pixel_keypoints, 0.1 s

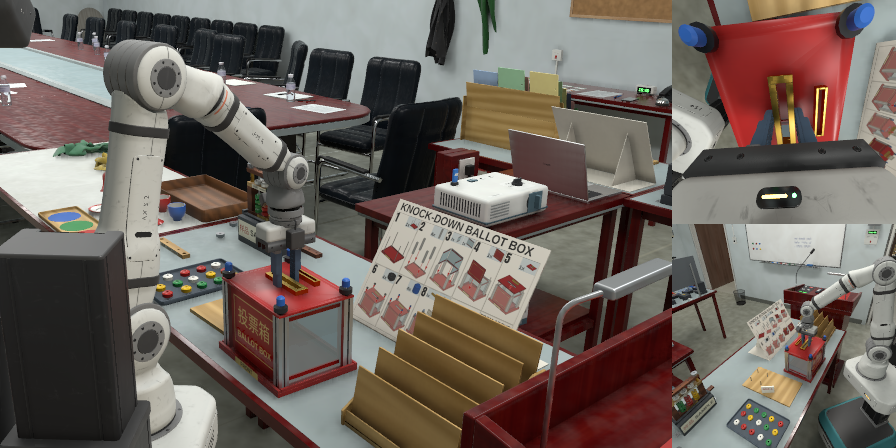R -100 109 1444, -2 95 32, 81 -17 56, 29. Base. Camera 755, 2 -95 -32

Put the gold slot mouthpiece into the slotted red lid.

R449496501445583506454579495 B500500500
